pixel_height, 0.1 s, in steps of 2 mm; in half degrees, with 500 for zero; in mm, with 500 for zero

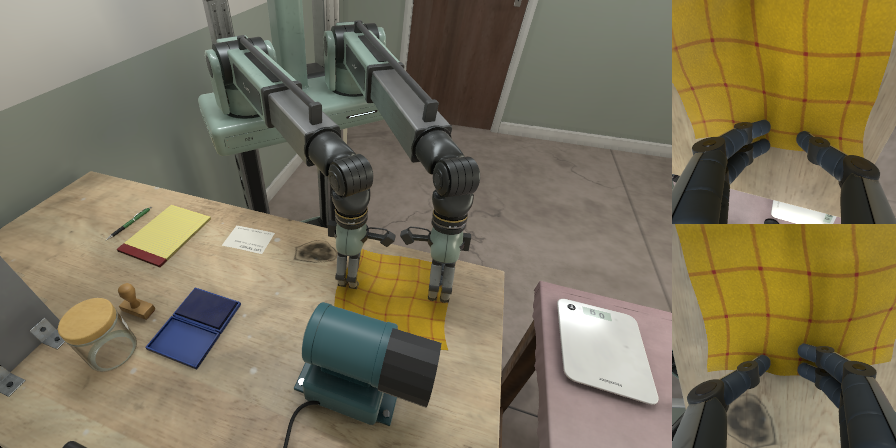R 25 585 501, 2 100 -1, -26 -1 -97, 29, tips 0 -24 145, 12 23 147, -12 22 146. L 199 583 459, 2 99 -16, 26 14 95, 28, tips 0 22 145, 12 -23 147, -12 -23 147. Camera 1482, -1 67 75, 100 2 0

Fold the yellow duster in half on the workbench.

R332263447500498501501t500499500i500500500m500501501 L415276448511498504503t500503502i500500500m500500500
